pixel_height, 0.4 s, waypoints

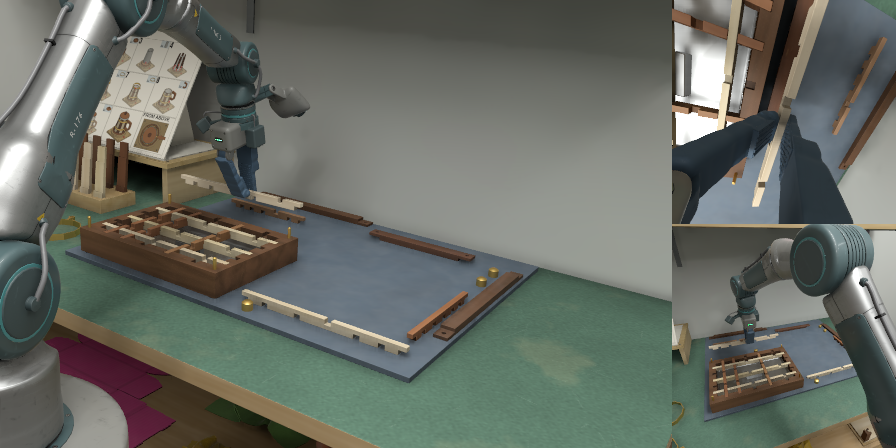R -146 401 1356, 10 98 15, 54 -18 82, 9. Base. Camera 506, 2 32 95, 100 -6 0

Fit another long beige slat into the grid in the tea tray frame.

R195207105501500497491 B500500500
